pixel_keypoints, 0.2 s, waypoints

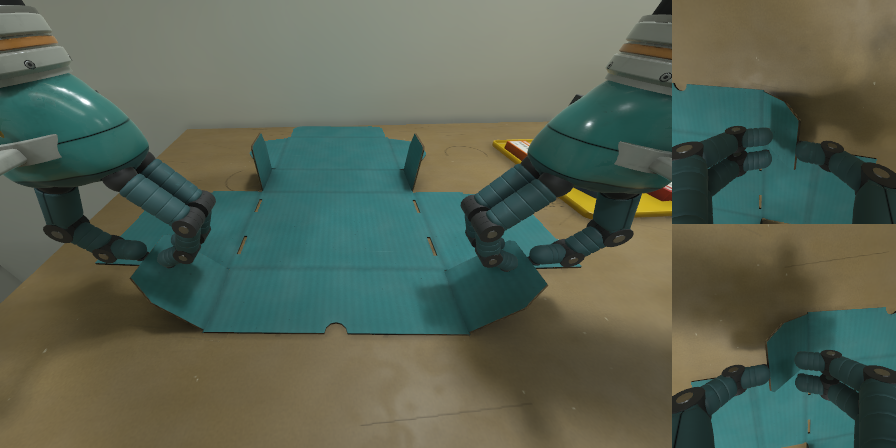R 167 34 240, -13 75 64, -99 -10 -8, 21, tips 0 -21 129, 12 18 131, -12 18 131. L -163 31 238, 13 76 64, -99 10 8, 20, tips 0 19 128, 12 -18 130, -12 -18 130. Base. Head 0 40. Camera 236, 0 -77 -64

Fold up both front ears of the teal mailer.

R743331443662539460626533461t500508498i500500500m500500500 L257321445337534462374529462t500495500i500500501m500500501 B500500500
